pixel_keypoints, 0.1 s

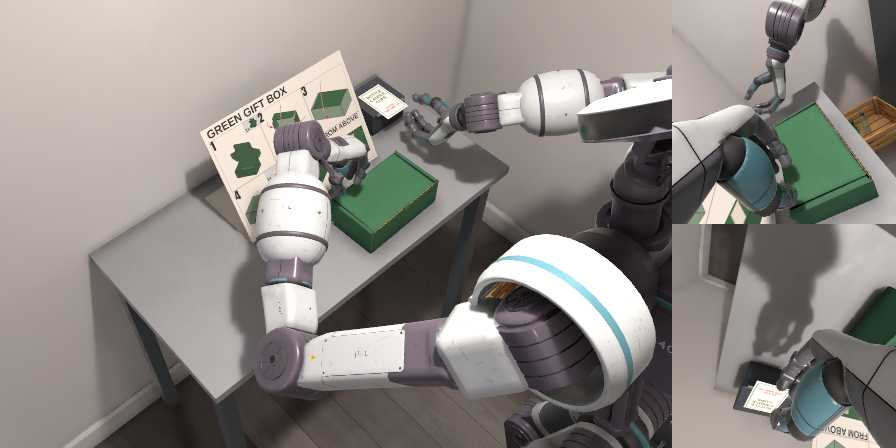R 205 -295 1870, -59 -57 57, -12 76 64, 26, tips 22 35 153, 30 81 155, 6 82 155. L 27 -95 1687, 3 58 81, -66 62 -42, 26, tips 21 -35 154, 30 -81 155, 6 -81 154. Camera 2224, 0 -61 -79

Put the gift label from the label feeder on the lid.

R610380527578331517575354523t500500500i500499500m500500500 L511385500505445501517429499t500499500i500500500m500499500
